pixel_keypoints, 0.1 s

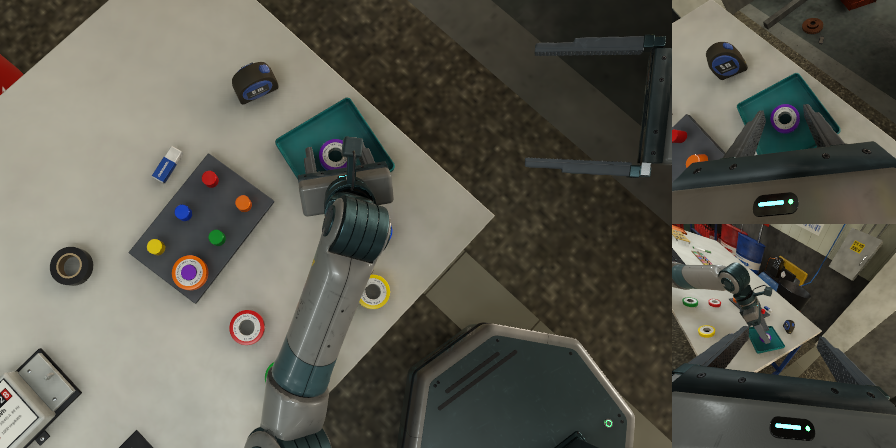R 256 -147 705, -94 -9 34, 6 -99 -10, 128. L -1 -118 925, -10 -48 87, 99 -16 3, 72. Camera 921, 0 -18 -98

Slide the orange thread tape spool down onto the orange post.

R808326500696412500707234500 L502435449520382455464397455
